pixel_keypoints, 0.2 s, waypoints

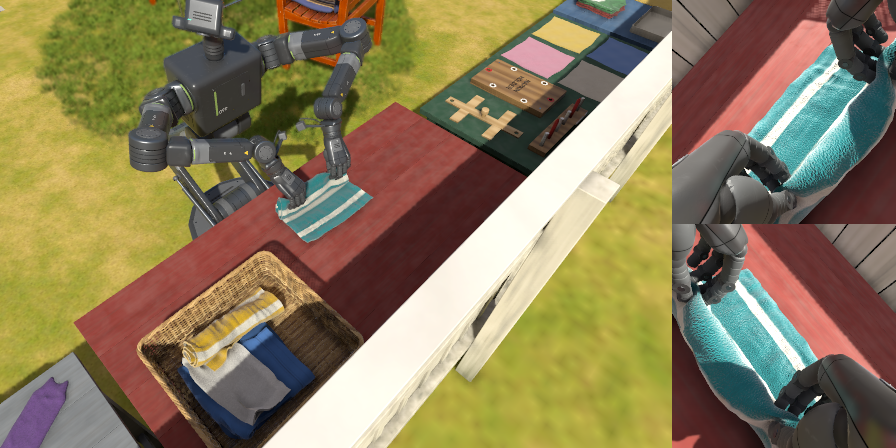R -145 -85 1464, -14 51 85, 90 42 -10, 7, tips 17 42 123, 21 65 125, 4 63 126, -12 57 121, -27 61 110. L -21 -180 1543, -14 51 85, -43 -81 41, 3, tips 15 -48 124, 21 -66 125, 4 -66 125, -12 -60 121, -28 -62 110. Base. Camera 1951, 2 -61 -79

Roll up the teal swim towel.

R463436492455461494461465496t503531482i499483494m500489496r500497499l500500500 L505396492496422493497426496t505468481i499520493m500510496r500500501l500500500
